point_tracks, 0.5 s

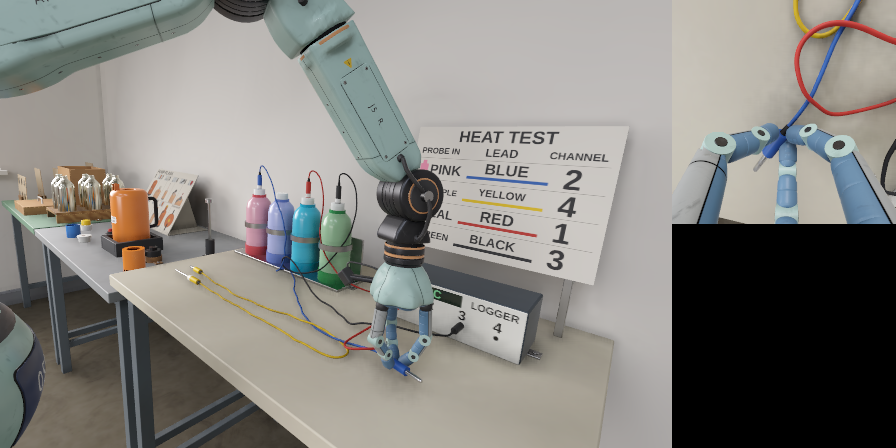R 93 205 540, -5 99 13, 80 -4 61, 8, tips 0 -14 147, 9 6 147, -8 9 148. Base. Camera 345, 6 -98 -20
0: (400.9, 280.6, 0.524)
1: (388.5, 358.0, 0.532)
2: (401.1, 353.1, 0.549)
3: (0.000, -0.014, 0.147)
4: (0.009, 0.006, 0.147)
5: (-0.008, 0.009, 0.148)
base: (0.000, 0.000, 0.000)

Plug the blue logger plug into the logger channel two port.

0: (402.1, 272.9, 0.525)
1: (391.6, 349.8, 0.534)
2: (399.7, 346.2, 0.548)
3: (0.000, -0.003, 0.141)
4: (0.009, 0.000, 0.146)
5: (-0.007, 0.002, 0.146)
